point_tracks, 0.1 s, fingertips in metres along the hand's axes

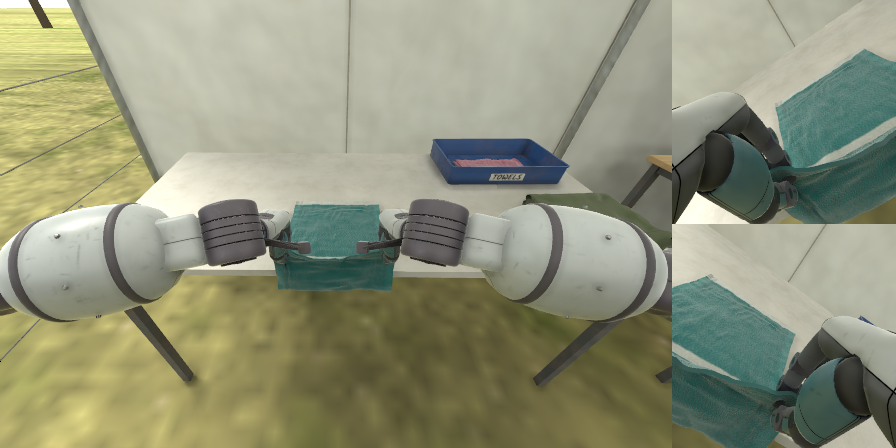R 119 71 629, 0 66 75, 1 -75 66, 0, tips 22 49 152, 29 68 154, 6 66 152. L -126 71 631, 0 66 75, 0 75 -66, 0, tips 22 -49 152, 30 -69 154, 6 -67 152. Base. Head 0 39. Camera 555, 0 -78 -63
0: (395.0, 218.9, 0.539)
1: (387.1, 257.1, 0.623)
2: (386.1, 249.9, 0.636)
3 thumb: (0.022, 0.049, 0.152)
4 index: (0.029, 0.068, 0.154)
5 middle: (0.006, 0.066, 0.152)
10: (271.9, 219.1, 0.541)
11: (280.3, 257.2, 0.625)
12: (281.5, 250.1, 0.638)
13 thumb: (0.022, -0.049, 0.152)
14 index: (0.030, -0.069, 0.154)
15 middle: (0.006, -0.067, 0.152)
base: (0.000, 0.000, 0.000)
head: (0.001, 0.681)

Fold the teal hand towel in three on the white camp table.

0: (392.2, 209.4, 0.564)
1: (385.8, 251.6, 0.638)
2: (384.7, 245.3, 0.653)
3 thumb: (0.024, 0.070, 0.144)
4 index: (0.029, 0.055, 0.149)
5 middle: (0.006, 0.062, 0.151)
10: (274.4, 210.0, 0.565)
11: (281.3, 252.0, 0.639)
12: (282.5, 245.7, 0.654)
13 thumb: (0.024, -0.071, 0.144)
14 index: (0.029, -0.054, 0.148)
15 middle: (0.006, -0.065, 0.151)
